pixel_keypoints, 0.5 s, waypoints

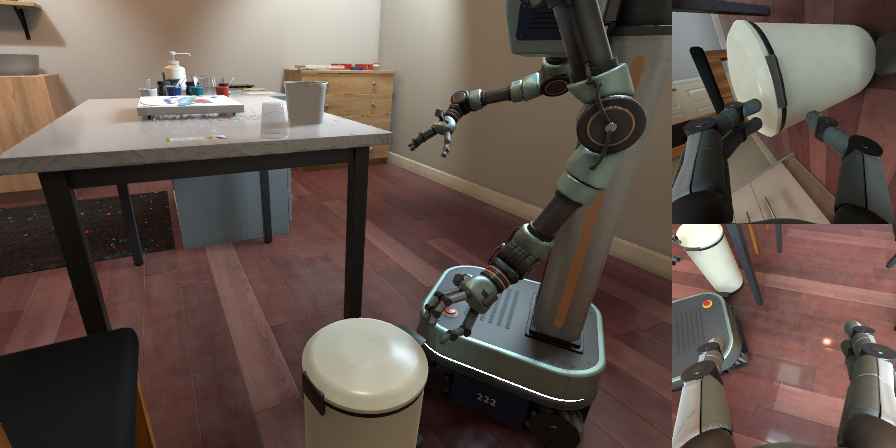R 343 -278 1399, -59 79 -16, -64 -33 69, 126, tips 0 -75 146, 12 74 147, -12 74 147. L 222 224 806, -78 62 -9, 55 74 38, 49, tips 0 34 145, 12 -32 146, -12 -32 146. Camera 896, 2 -92 -39

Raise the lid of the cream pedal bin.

R607352500606394500575382500 L628603507594672509579639506t500500500i500500500m500500500
